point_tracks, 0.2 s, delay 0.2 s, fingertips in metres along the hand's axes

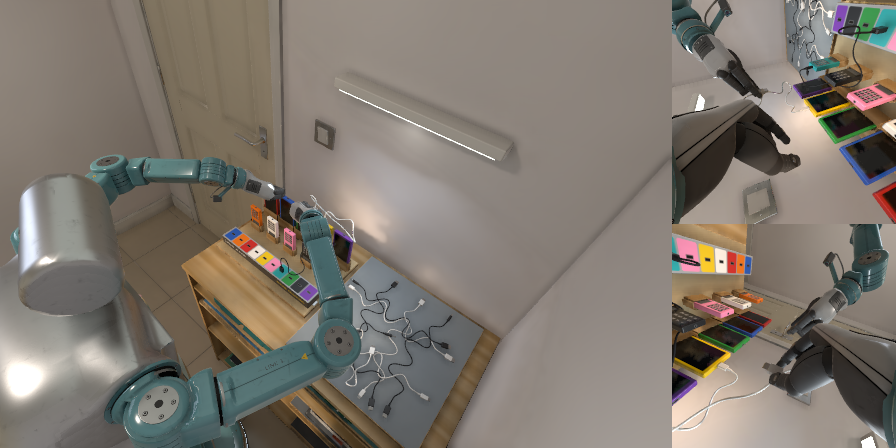R -64 -43 1062, 41 -19 89, -86 -41 30, 2, tips 17 36 124, 17 60 126, 7 45 63. L -189 -110 1138, 37 -11 92, -86 -41 30, 11, tips 15 -28 125, 16 -65 126, 6 -43 74. Base. Camera 1843, 9 -70 -71
0: (293.4, 215.5, 0.954)
1: (316.8, 210.3, 1.058)
2: (310.7, 207.4, 1.065)
3 thumb: (0.017, 0.036, 0.124)
4 index: (0.017, 0.060, 0.126)
5 middle: (0.007, 0.045, 0.063)
10: (255.3, 190.0, 1.027)
11: (272.8, 187.3, 1.142)
12: (280.6, 191.0, 1.133)
13 thumb: (0.015, -0.028, 0.125)
14 index: (0.016, -0.065, 0.126)
15 middle: (0.006, -0.043, 0.074)
base: (0.000, 0.000, 0.000)

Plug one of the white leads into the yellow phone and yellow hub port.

0: (294.0, 215.8, 0.955)
1: (317.1, 210.4, 1.059)
2: (311.5, 207.8, 1.065)
3 thumb: (0.020, 0.059, 0.115)
4 index: (0.020, 0.035, 0.114)
10: (255.8, 190.2, 1.027)
11: (273.3, 187.6, 1.142)
12: (281.1, 191.3, 1.133)
15 middle: (0.006, -0.044, 0.074)
base: (-0.011, 0.011, 0.056)
